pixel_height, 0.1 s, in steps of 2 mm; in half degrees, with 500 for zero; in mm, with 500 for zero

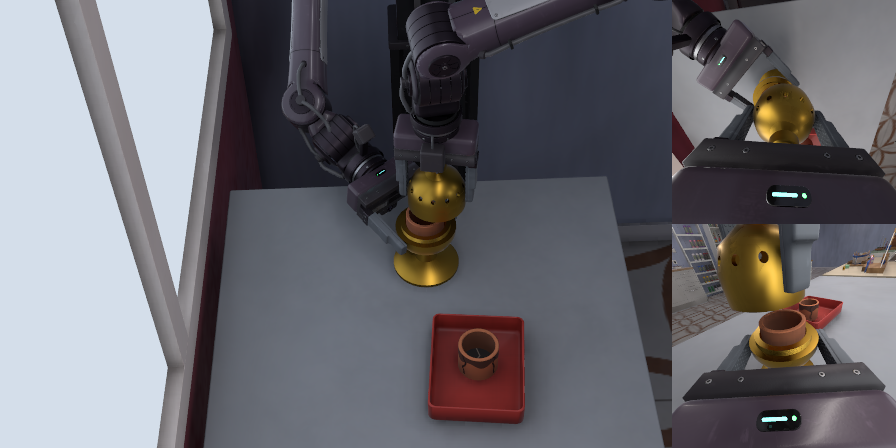R 50 1249 1118, 61 17 -78, -79 0 -62, 89. L 68 1163 1118, 1 100 0, 98 0 -21, 84. Camera 2175, -5 74 67, 100 7 0

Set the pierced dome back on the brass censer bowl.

R424227463500500500490 L426198496499489500488
